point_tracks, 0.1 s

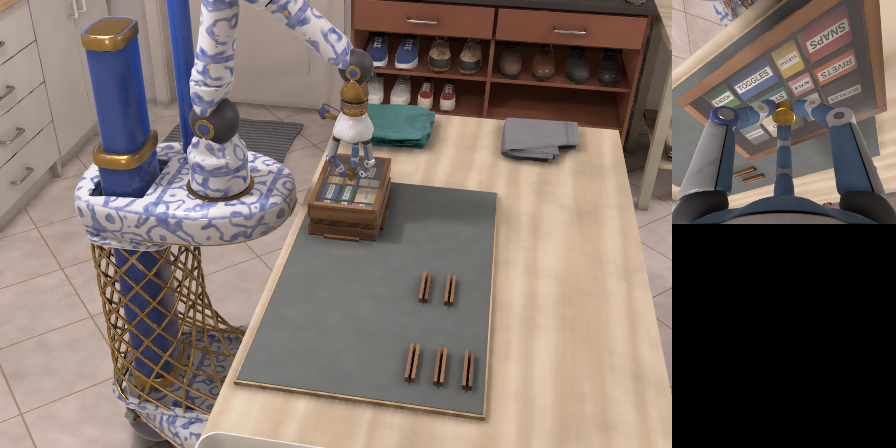R 36 -121 1850, -2 83 56, 94 -17 29, 21, tips 0 -18 146, 15 10 146, -16 9 146. Base. Camera 1038, 0 -83 -55
0: (352.6, 122.1, 1.783)
1: (342.3, 171.1, 1.844)
2: (359.1, 168.3, 1.856)
3: (0.000, -0.018, 0.146)
4: (0.015, 0.010, 0.146)
5: (-0.016, 0.009, 0.146)
base: (0.000, 0.000, 0.000)

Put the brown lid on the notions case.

0: (352.6, 124.3, 1.786)
1: (345.5, 172.6, 1.850)
2: (356.0, 170.9, 1.857)
3: (0.000, -0.002, 0.137)
4: (-0.007, -0.004, 0.132)
5: (0.002, -0.001, 0.136)
